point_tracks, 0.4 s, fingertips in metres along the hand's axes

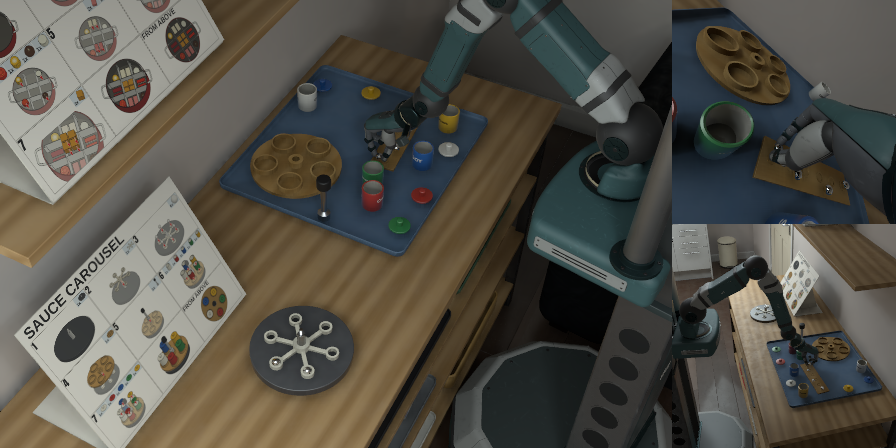R 100 -161 2145, 0 69 73, -78 -46 43, 3, tips 15 34 125, 15 60 126, 6 44 70. Base. Camera 1473, 0 -69 -73
0: (380.5, 112.4, 2.058)
1: (382.4, 154.9, 2.140)
2: (374.5, 150.7, 2.150)
3 thumb: (0.015, 0.034, 0.125)
4 index: (0.015, 0.060, 0.126)
5 middle: (0.006, 0.044, 0.070)
base: (0.000, 0.000, 0.000)

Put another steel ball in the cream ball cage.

0: (380.4, 102.6, 2.020)
1: (382.0, 145.9, 2.103)
2: (374.8, 142.3, 2.112)
3 thumb: (0.015, 0.039, 0.124)
4 index: (0.017, 0.055, 0.125)
5 middle: (0.006, 0.044, 0.067)
